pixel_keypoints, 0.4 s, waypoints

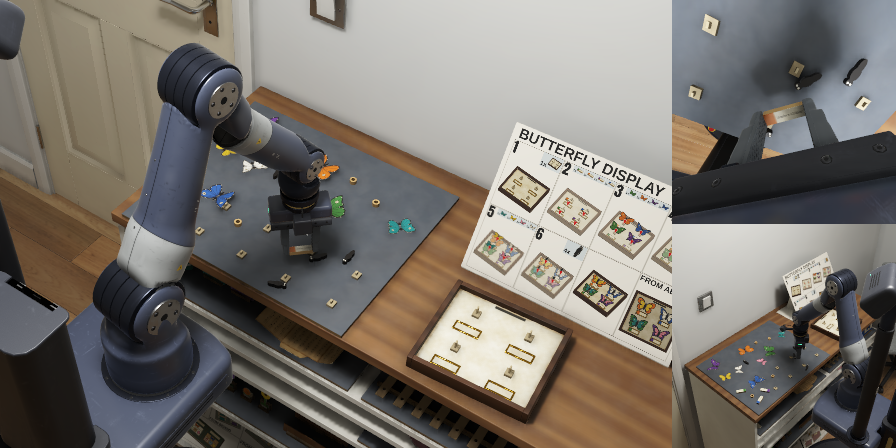R -67 41 1866, -2 68 73, 99 -10 12, 43. Base. Camera 1443, 3 -69 -72

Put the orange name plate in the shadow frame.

R538499460525558469556564460 B500500500
